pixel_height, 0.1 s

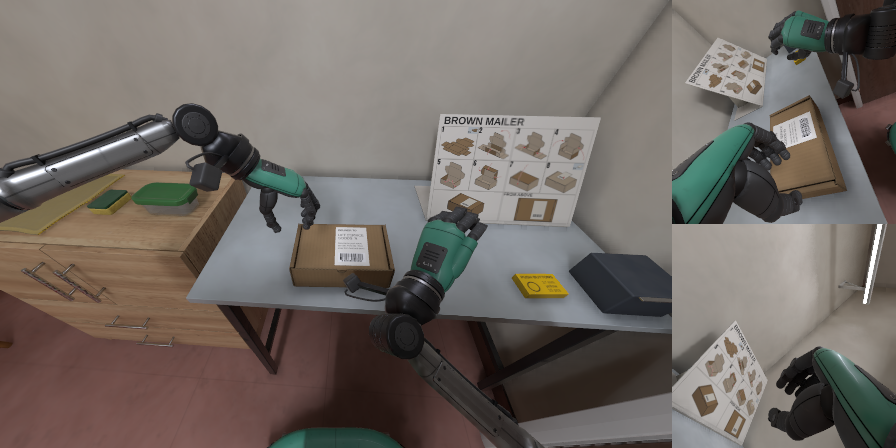R 215 297 286, 72 39 58, 10 -87 48, 26, tips 15 26 125, 21 67 126, 4 67 125, -13 68 122, -27 70 109. L -88 306 322, -1 100 -1, -97 -1 -26, 42, tips 15 -18 125, 21 -75 126, 4 -76 125, -13 -76 121, -28 -78 109. Base. Head 0 34. Camera 470, 0 69 73, 100 0 0

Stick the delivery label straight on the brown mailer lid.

R452233173500500500501t500500500i500500500m500500500r500500500l500500500 L268219168500493500499t500500500i500500500m500499500r500500500l500500500 B500500500
